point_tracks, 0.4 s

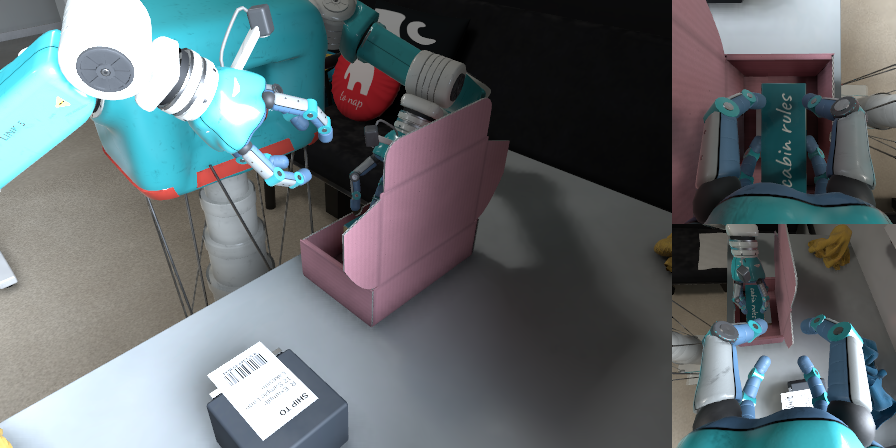R -39 -83 559, 68 30 67, 6 89 -45, 52, tips 0 -33 123, 33 0 123, 0 33 123, -33 0 123. L 65 -19 798, -38 90 22, -93 -36 -10, 65, tips 0 35 123, 35 0 123, 0 -44 124, -43 0 124. Camera 575, -2 -81 -59
0: (205.1, 95.4, 0.478)
1: (298.2, 119.9, 0.575)
2: (299.8, 174.7, 0.543)
3: (0.000, -0.033, 0.123)
4: (0.033, 0.000, 0.123)
5: (0.000, 0.033, 0.123)
6: (-0.033, 0.000, 0.123)
10: (408.4, 138.4, 0.771)
11: (351.5, 200.8, 0.793)
12: (401.8, 220.8, 0.802)
13: (0.000, 0.035, 0.123)
14: (0.035, 0.000, 0.123)
15: (0.000, -0.044, 0.124)
16: (-0.043, 0.000, 0.124)

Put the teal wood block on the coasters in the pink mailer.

0: (205.1, 95.2, 0.479)
1: (298.3, 119.9, 0.575)
2: (299.8, 174.5, 0.543)
4: (0.032, 0.000, 0.123)
5: (0.000, 0.032, 0.123)
6: (-0.032, 0.000, 0.123)
10: (409.2, 165.4, 0.794)
11: (358.1, 227.1, 0.816)
12: (398.6, 243.0, 0.824)
15: (0.000, 0.000, 0.108)
16: (-0.001, 0.000, 0.107)
